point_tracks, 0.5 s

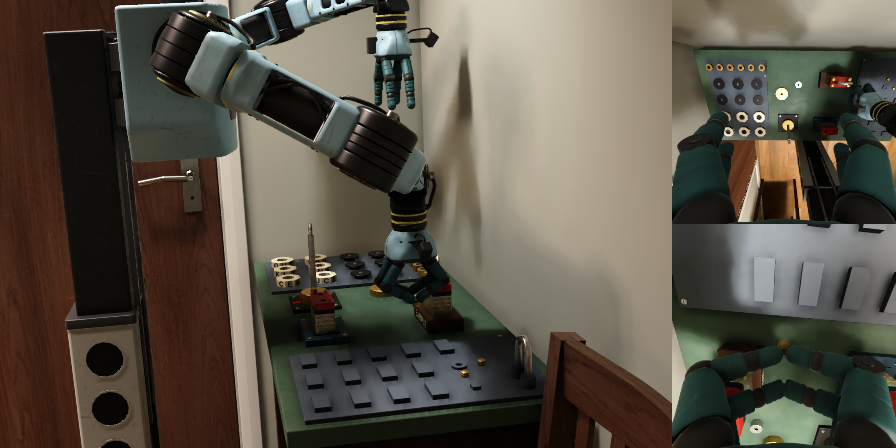R 131 137 1424, 6 98 21, -97 11 -22, 2, tips 19 -9 109, 19 9 109, -19 6 107, -19 -6 107. L 113 -241 1621, 5 98 21, 14 20 -97, 112, tips 19 66 131, 19 -66 131, -19 -66 131, -19 66 131. Base. Camera 1305, -5 -98 -21
0: (408.7, 234.8, 1.398)
1: (417.7, 302.0, 1.426)
2: (405.6, 303.7, 1.421)
3: (0.019, -0.009, 0.109)
4: (0.019, 0.009, 0.109)
5: (-0.019, 0.006, 0.107)
6: (-0.019, -0.006, 0.107)
10: (390.9, 36.6, 1.596)
11: (400.6, 101.5, 1.558)
12: (386.2, 97.6, 1.685)
13: (0.019, 0.066, 0.131)
14: (0.019, -0.066, 0.131)
15: (-0.019, -0.066, 0.131)
16: (-0.019, 0.066, 0.131)
base: (0.000, 0.000, 0.000)

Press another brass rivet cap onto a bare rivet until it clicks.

0: (336.7, 213.8, 1.469)
1: (345.4, 278.5, 1.495)
2: (334.5, 279.6, 1.492)
3: (0.019, -0.004, 0.105)
4: (0.019, 0.001, 0.103)
5: (-0.019, 0.001, 0.104)
6: (-0.019, -0.001, 0.104)
10: (390.7, 36.6, 1.596)
11: (400.4, 101.5, 1.558)
12: (386.1, 97.6, 1.686)
